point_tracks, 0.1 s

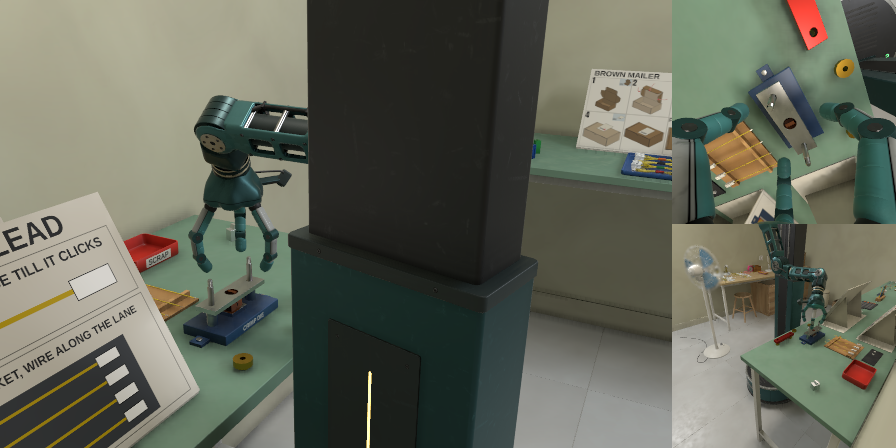R -162 53 1051, 0 94 34, 4 34 -94, 90, tips 0 -53 152, 47 27 153, -45 26 153. Base. Camera 514, 1 -94 -34
0: (232.2, 185.0, 1.010)
1: (239.9, 243.0, 1.102)
2: (232.5, 268.9, 0.999)
3: (0.000, -0.053, 0.152)
4: (0.047, 0.027, 0.153)
5: (-0.045, 0.026, 0.153)
base: (0.000, 0.000, 0.000)

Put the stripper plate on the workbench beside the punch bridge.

0: (220.3, 199.2, 1.007)
1: (228.5, 256.3, 1.099)
2: (220.0, 283.5, 0.995)
3: (0.000, -0.053, 0.153)
5: (-0.046, 0.027, 0.153)
